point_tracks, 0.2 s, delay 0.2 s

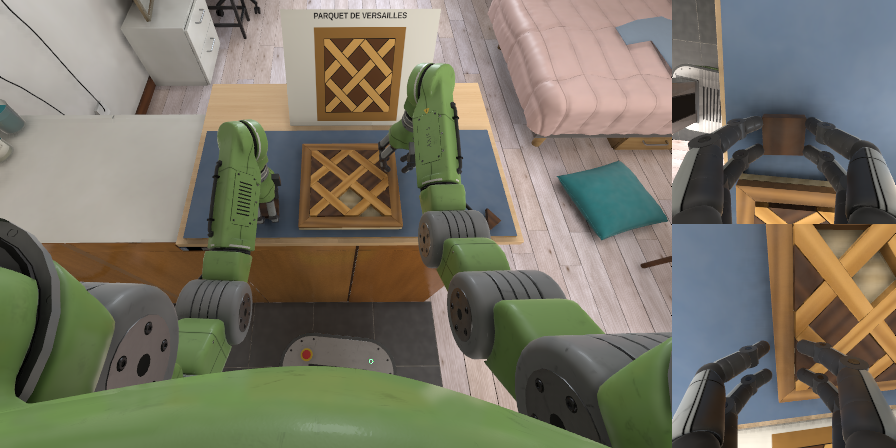R 162 -164 831, -10 42 90, -100 -5 -8, 29, tips 18 -23 147, 18 22 147, -18 23 146, -18 -22 147. L -176 -46 810, 0 43 90, -10 -90 43, 46, tips 18 30 146, 18 -31 146, -18 -31 147, -18 31 146. Base. Head 5 64. Camera 750, 0 -43 -90
0: (409.0, 131.2, 0.722)
1: (403.9, 162.5, 0.833)
2: (386.1, 161.4, 0.829)
3: (0.018, -0.023, 0.147)
4: (0.018, 0.022, 0.147)
5: (-0.018, 0.023, 0.146)
6: (-0.018, -0.022, 0.147)
10: (257.4, 180.2, 0.702)
11: (267.8, 194.9, 0.824)
12: (267.9, 216.8, 0.796)
13: (0.018, 0.030, 0.146)
14: (0.018, -0.031, 0.146)
15: (-0.018, -0.031, 0.147)
16: (-0.018, 0.031, 0.146)
base: (0.000, 0.000, 0.000)
head: (0.095, 1.122)

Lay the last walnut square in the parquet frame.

0: (448.8, 149.4, 0.700)
1: (440.3, 179.8, 0.809)
2: (420.8, 178.2, 0.807)
3: (0.018, -0.024, 0.147)
4: (0.018, 0.024, 0.147)
5: (-0.018, 0.024, 0.146)
6: (-0.018, -0.024, 0.147)
10: (272.5, 170.1, 0.673)
11: (279.8, 189.6, 0.792)
12: (282.8, 206.3, 0.771)
13: (0.018, 0.021, 0.145)
14: (0.018, -0.018, 0.144)
15: (-0.018, -0.017, 0.143)
16: (-0.018, 0.017, 0.144)
